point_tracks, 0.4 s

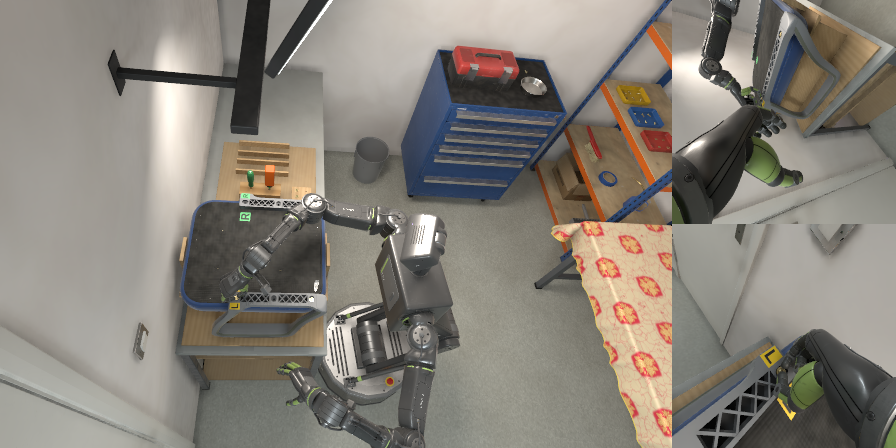R -350 257 1487, -10 52 85, -88 35 -32, 0, tips 17 34 107, 19 55 108, 7 44 68, -10 42 60, -21 40 55. L -145 499 1308, -68 46 57, 14 85 -52, 73, tips 15 -3 125, 21 -91 126, 4 -91 125, -13 -91 122, -27 -92 108. Base. Camera 2486, 13 -52 -84
0: (230.5, 282.9, 1.385)
1: (237.1, 295.7, 1.490)
2: (231.5, 298.1, 1.483)
3: (0.017, 0.034, 0.107)
4: (0.019, 0.055, 0.108)
5: (0.007, 0.044, 0.068)
6: (-0.010, 0.042, 0.060)
7: (-0.021, 0.040, 0.055)
10: (313.0, 376.3, 1.239)
11: (288.7, 402.5, 1.284)
12: (286.3, 370.7, 1.332)
13: (0.015, -0.003, 0.125)
14: (0.021, -0.091, 0.126)
15: (0.004, -0.091, 0.125)
16: (-0.013, -0.091, 0.122)
17: (-0.027, -0.092, 0.108)
base: (0.000, 0.000, 0.000)

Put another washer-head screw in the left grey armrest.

0: (230.4, 283.1, 1.387)
1: (236.9, 295.8, 1.492)
2: (231.5, 298.2, 1.486)
3: (0.018, 0.036, 0.106)
4: (0.019, 0.053, 0.108)
6: (-0.011, 0.042, 0.061)
7: (-0.021, 0.040, 0.054)
10: (312.9, 376.3, 1.239)
11: (288.7, 402.4, 1.284)
12: (286.3, 370.7, 1.332)
13: (0.015, -0.002, 0.125)
16: (-0.013, -0.091, 0.121)
